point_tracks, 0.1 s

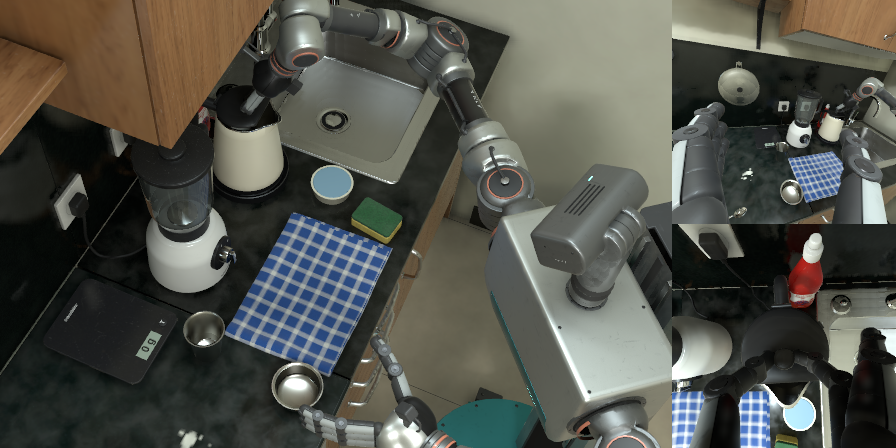R -174 -251 1919, -48 35 80, 35 -77 54, 16, tips 0 -18 144, 23 89 140, 0 16 146, -23 89 140. L 14 225 1345, -75 -53 40, 66 -64 39, 126, tips 0 76 145, 23 -74 147, 0 -74 147, -23 -74 147. Base. Camera 2523, 4 -56 -83
0: (274.4, 70.9, 1.823)
1: (245.3, 105.2, 1.909)
2: (252.4, 92.7, 1.929)
3: (0.000, -0.018, 0.144)
4: (0.023, 0.089, 0.140)
5: (0.000, 0.016, 0.146)
6: (-0.023, 0.089, 0.140)
10: (410.7, 433.4, 1.297)
11: (377.8, 345.7, 1.373)
12: (310.1, 418.6, 1.317)
13: (0.000, 0.076, 0.145)
14: (0.023, -0.074, 0.147)
15: (0.000, -0.074, 0.147)
16: (-0.023, -0.074, 0.147)
base: (0.000, 0.000, 0.000)

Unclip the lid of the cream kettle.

0: (269.8, 64.3, 1.811)
1: (244.2, 97.8, 1.903)
2: (248.5, 90.3, 1.915)
3: (0.000, -0.013, 0.143)
4: (0.023, 0.088, 0.141)
5: (0.000, 0.007, 0.143)
6: (-0.023, 0.088, 0.141)
10: (410.8, 433.7, 1.297)
11: (377.9, 345.9, 1.373)
12: (310.3, 418.8, 1.317)
